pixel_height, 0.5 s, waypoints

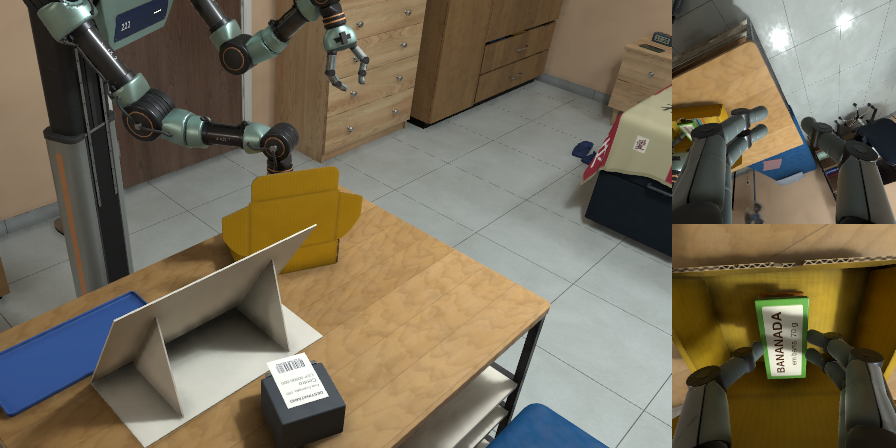R -73 886 1275, 2 100 -7, 92 0 39, 45, tips 0 -31 145, 12 31 146, -12 31 147. L 86 640 1642, 34 91 -23, 89 -24 38, 37, tips 0 28 146, 12 -26 146, -12 -26 147. Base. Camera 955, 4 56 83, 100 -7 0

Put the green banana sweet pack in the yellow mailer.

R279238050500500499485t500514496i500489498m500488498 L350081315500500500499t500500500i500500500m500499500 B500500500
